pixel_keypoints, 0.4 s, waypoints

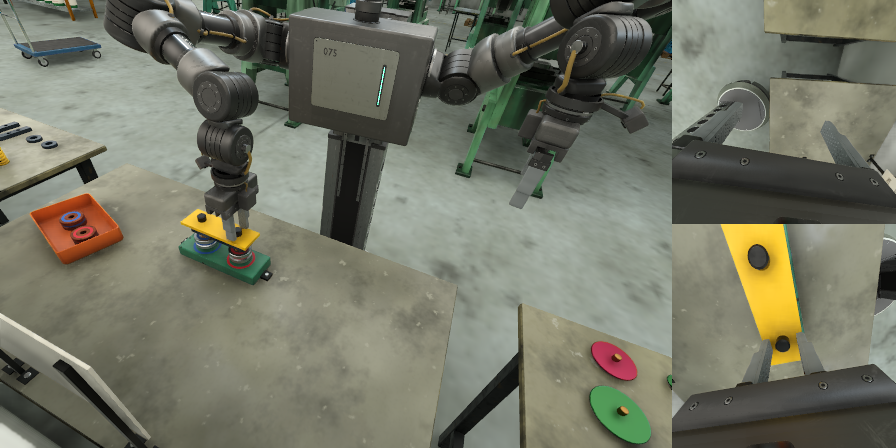R -216 11 709, -10 75 65, 39 -57 72, 35. L 321 -69 548, -10 75 65, -54 51 -67, 110. Base. Camera 612, 10 -75 -65

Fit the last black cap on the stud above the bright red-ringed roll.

R389414467382506448410469491 L725336500 B500500500
